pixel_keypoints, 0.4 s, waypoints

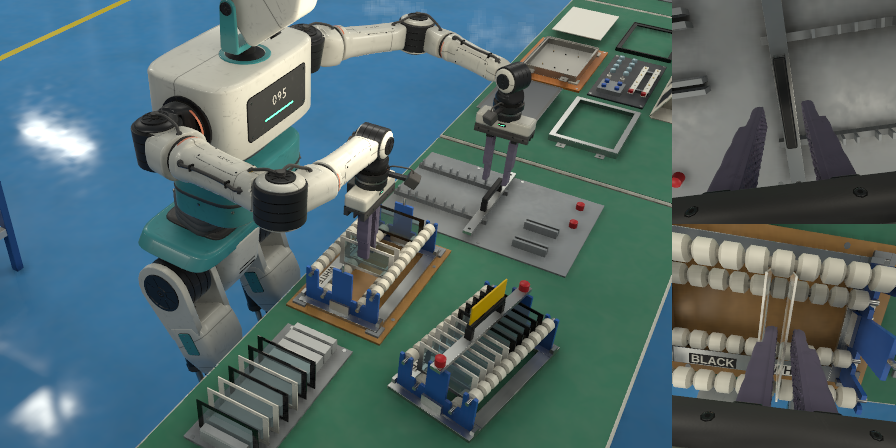R 63 52 1643, -3 80 60, -51 50 -70, 15. L 382 -113 1894, -3 80 60, -86 -32 39, 37. Base. Camera 1116, 3 -80 -60

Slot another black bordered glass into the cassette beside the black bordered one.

R532457495533522495525536495 L665363500647423500669433500 B500500500
